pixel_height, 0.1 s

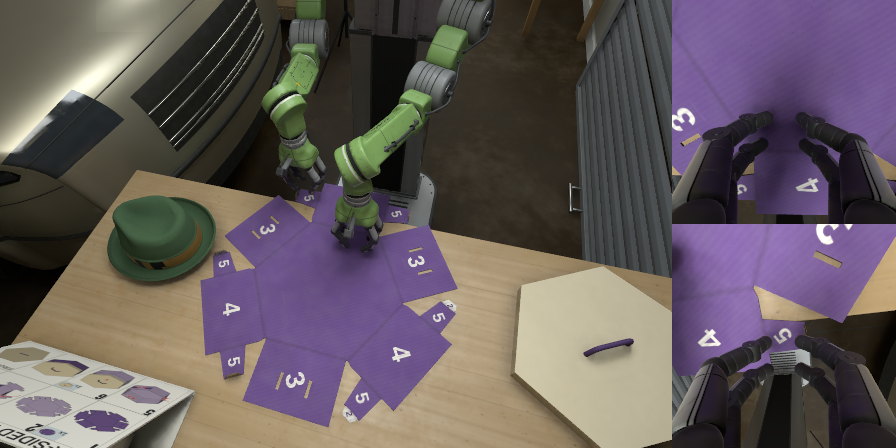R -127 815 671, 7 100 -4, -92 8 38, 25, tips 18 -20 147, 18 20 147, -18 20 147, -18 -21 147. L -1 828 500, -3 100 -9, -96 0 28, 24, tips 18 20 146, 18 -20 147, -18 -27 149, -18 26 149. Base. Camera 868, -5 83 55, 100 6 0

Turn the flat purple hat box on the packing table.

R305185052497518501499t500499500i500501500m500500500r500500500 L365248048498500505501i500500500m500506498r500495498 B500500500
